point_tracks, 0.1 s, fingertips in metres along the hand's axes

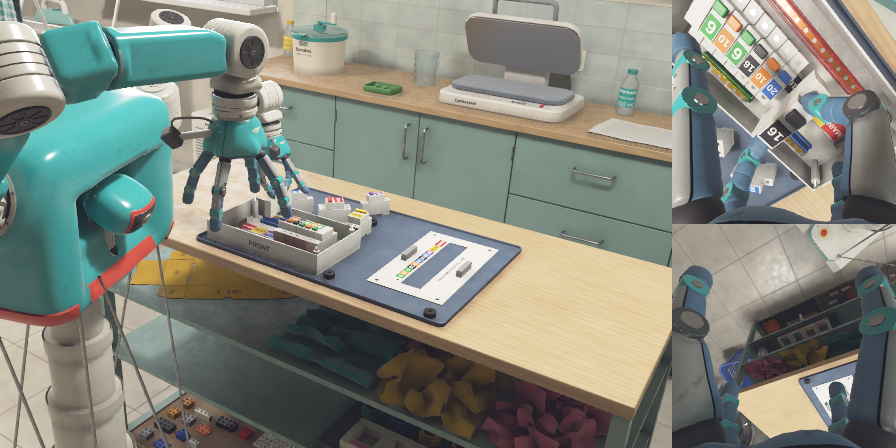R -138 -29 1013, -4 91 41, 25 -38 89, 126, tips 0 -73 123, 72 0 123, 0 72 123, -72 0 123. L -134 -80 1689, 14 95 28, -56 31 -77, 38, tips 0 26 121, 80 0 120, 0 -25 121, -76 0 121. Base. Camera 756, 4 -91 -40
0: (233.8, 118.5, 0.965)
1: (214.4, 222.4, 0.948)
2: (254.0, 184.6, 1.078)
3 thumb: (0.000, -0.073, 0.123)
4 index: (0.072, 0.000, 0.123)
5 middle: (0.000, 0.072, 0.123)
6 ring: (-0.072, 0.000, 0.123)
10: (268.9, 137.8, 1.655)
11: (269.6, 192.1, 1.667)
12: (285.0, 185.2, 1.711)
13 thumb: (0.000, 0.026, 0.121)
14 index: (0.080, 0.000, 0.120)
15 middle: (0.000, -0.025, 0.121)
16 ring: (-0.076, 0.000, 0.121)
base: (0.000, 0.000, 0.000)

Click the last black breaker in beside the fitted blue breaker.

0: (233.7, 118.5, 0.964)
1: (214.4, 222.4, 0.948)
2: (254.0, 184.6, 1.078)
10: (269.2, 139.4, 1.657)
11: (272.0, 192.8, 1.674)
12: (283.4, 187.6, 1.707)
13 thumb: (0.000, -0.009, 0.096)
14 index: (0.084, 0.000, 0.118)
15 middle: (0.000, 0.021, 0.081)
base: (0.000, 0.000, -0.001)
